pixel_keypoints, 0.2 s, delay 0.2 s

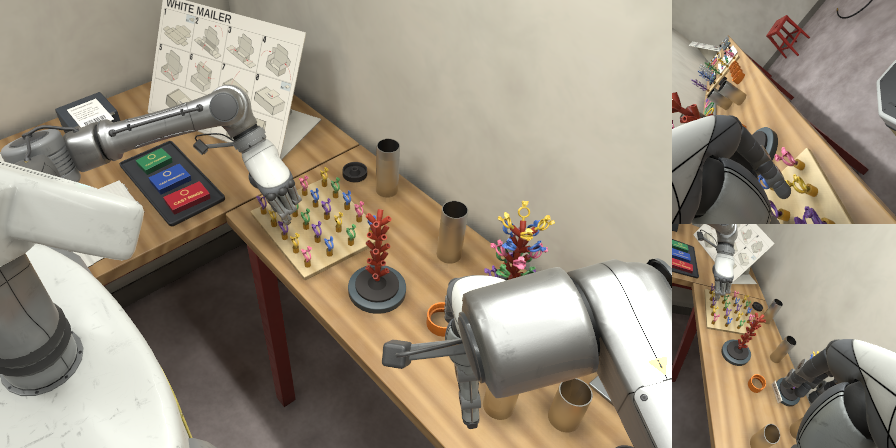R 131 143 659, 4 71 71, 10 -71 70, 104, tips 9 -10 133, 25 112 135, 7 113 135, -11 113 131. L -110 -22 1263, 21 64 74, -54 -56 63, 15, tips 15 -28 134, 16 -73 135, 7 -47 81, -11 -43 72. Base. Camera 960, -3 -71 -71

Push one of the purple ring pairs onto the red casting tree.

R638593500t500500500i500500500r500500500 L428438518441490518450506515t500501500i500499500m500500500r500500500 B500500500
